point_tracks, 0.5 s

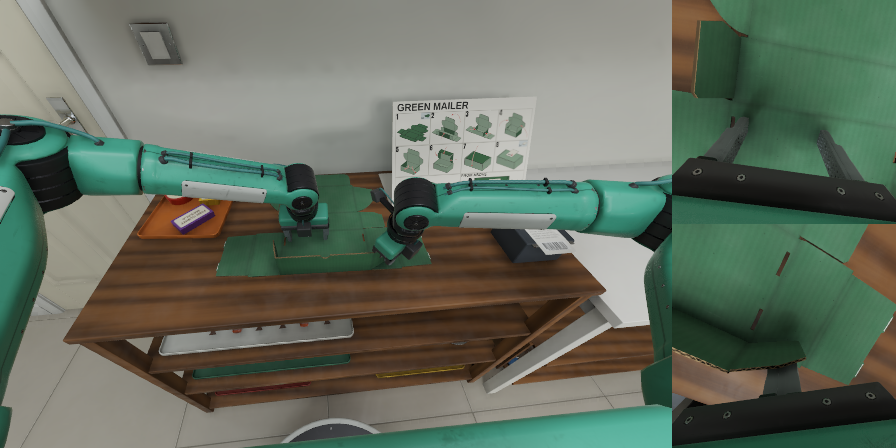R 130 83 620, -3 56 83, 75 -53 39, 0. L -76 31 692, -1 50 86, 100 -4 4, 85. Base. Head -5 45. Camera 528, 0 -71 -71
0: (401.4, 230.6, 0.521)
1: (386.3, 259.9, 0.616)
2: (391.8, 255.1, 0.624)
10: (302.4, 210.2, 0.588)
11: (326.1, 233.8, 0.694)
12: (287.0, 235.6, 0.690)
base: (0.000, 0.000, 0.000)
head: (-0.081, 0.781)

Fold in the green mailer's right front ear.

0: (386.7, 214.8, 0.555)
1: (367.6, 246.7, 0.643)
2: (374.7, 244.9, 0.650)
10: (302.5, 212.7, 0.594)
11: (326.0, 235.8, 0.700)
12: (287.2, 237.5, 0.695)
